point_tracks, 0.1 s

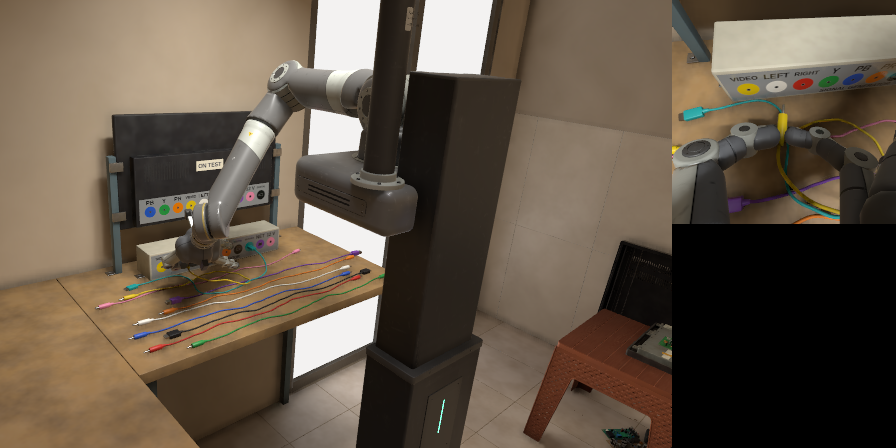R -409 113 1433, -42 43 80, 84 -13 52, 4, tips 0 -16 158, 30 126 156, 0 11 161, -30 126 156. Base. Camera 675, 8 -94 -33
0: (196.5, 246.6, 1.337)
1: (183.1, 264.5, 1.426)
2: (191.6, 263.0, 1.439)
3: (0.000, -0.016, 0.158)
4: (0.030, 0.126, 0.156)
5: (0.000, 0.011, 0.161)
6: (-0.030, 0.126, 0.156)
base: (0.000, 0.000, 0.000)

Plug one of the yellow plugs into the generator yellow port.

0: (189.3, 251.3, 1.338)
1: (172.5, 269.7, 1.420)
2: (179.5, 268.1, 1.432)
3: (0.000, 0.004, 0.144)
5: (0.000, -0.022, 0.134)
